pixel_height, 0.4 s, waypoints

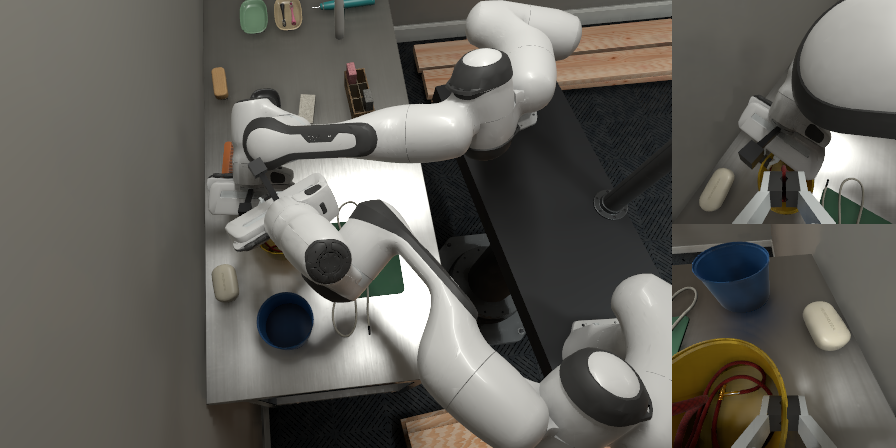R -196 1022 409, -2 63 -78, -100 1 3, 4. L -139 842 397, -43 63 65, 83 0 55, 3. Camera 1087, -1 93 38, 100 1 0

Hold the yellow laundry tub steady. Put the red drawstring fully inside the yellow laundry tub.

R254228064500500501496 L281227135500500500497
